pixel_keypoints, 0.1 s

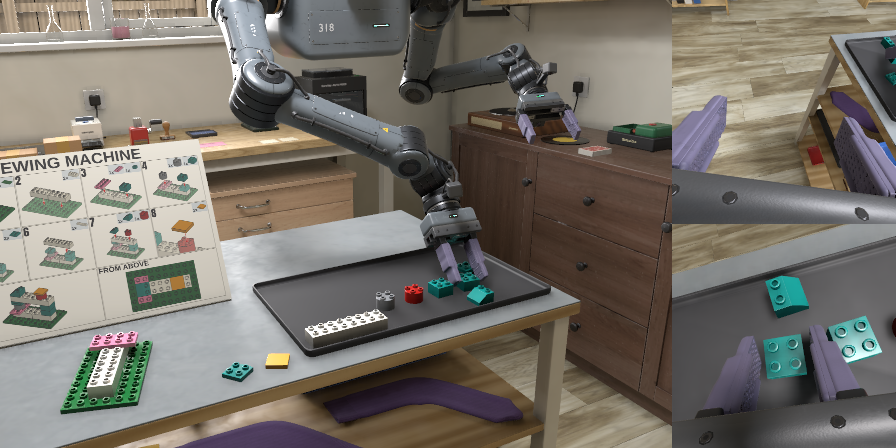R 235 92 1093, 26 88 -39, -94 13 -31, 44. L 497 -205 1401, 11 76 -64, -99 10 -5, 94. Base. Camera 471, -3 -95 -32

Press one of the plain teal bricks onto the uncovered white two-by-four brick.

R608487500635574494624577506 L698316500 B500500500
